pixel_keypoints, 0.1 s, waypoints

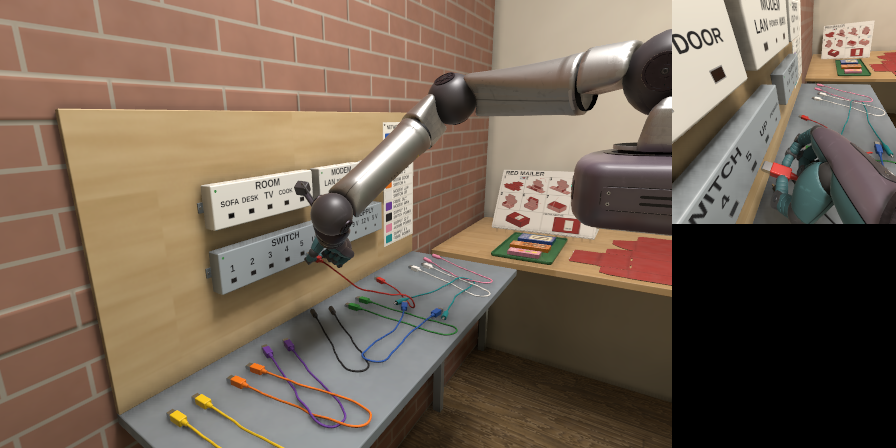R -47 87 910, -50 65 57, 64 -17 75, 4, tips 18 33 107, 19 58 109, 6 46 62, -10 43 56, -22 42 51. Base. Camera 1278, -4 -97 -24

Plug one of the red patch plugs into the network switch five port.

R497500504474554508479551502t502513493i502486491m500500499r500500500l500500500 B501500500
